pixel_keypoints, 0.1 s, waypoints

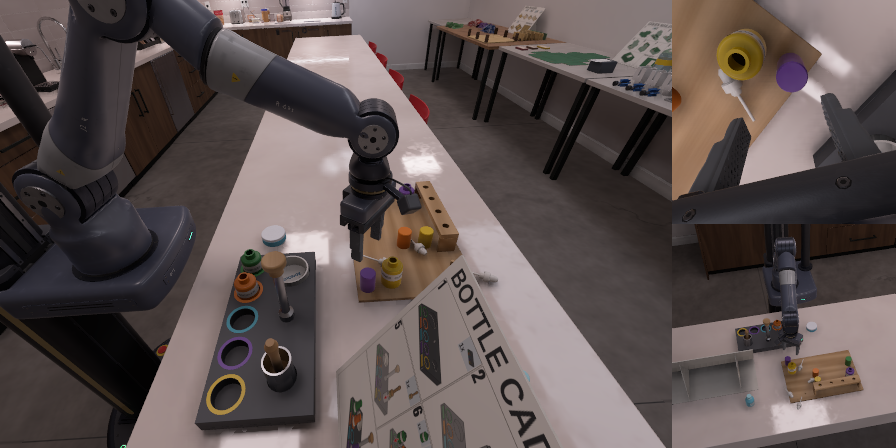R 59 37 570, 3 78 63, -57 53 -63, 60. Base. Camera 508, -4 -77 -63

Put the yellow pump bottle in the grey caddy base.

R563467518566526515548562517 B500500500
